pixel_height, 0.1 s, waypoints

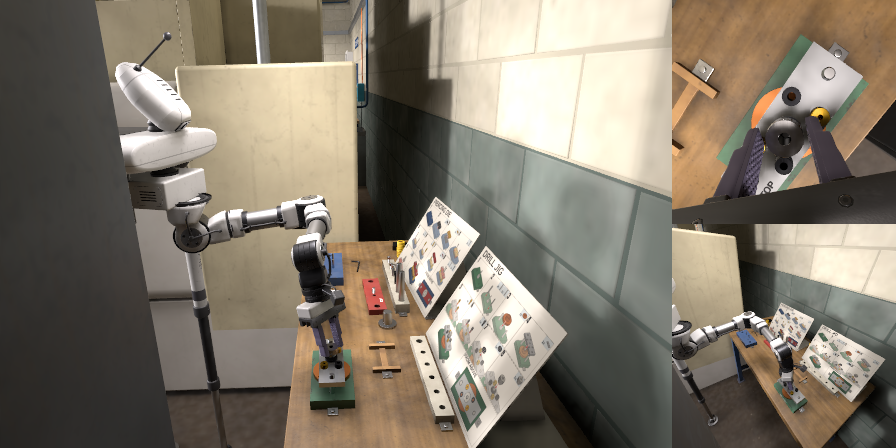R -27 600 893, 21 96 -18, -65 0 -76, 39. Camera 699, -1 32 95, 100 3 0

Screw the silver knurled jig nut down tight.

R330345098515500518500
